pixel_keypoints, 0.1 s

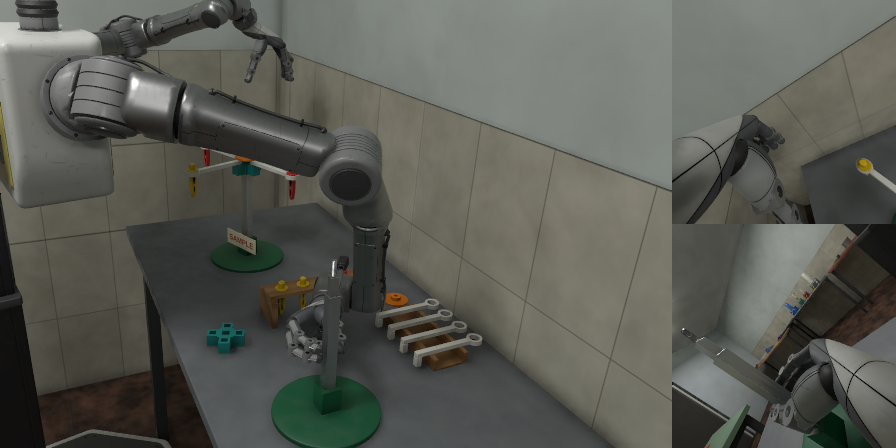R -14 208 1005, 43 36 -83, -90 12 -41, 24, tips 15 30 134, 26 71 135, 7 71 135, -11 46 60. L -177 -391 1614, -5 92 39, -80 19 -57, 104, tips 9 10 133, 25 -112 135, 7 -113 135, -11 -113 131. Base. Camera 705, 5 -92 -39

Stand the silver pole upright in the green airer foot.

R464633500505680502476690497t499493500i500505500m500506500r500499507 L434210500 B500500500
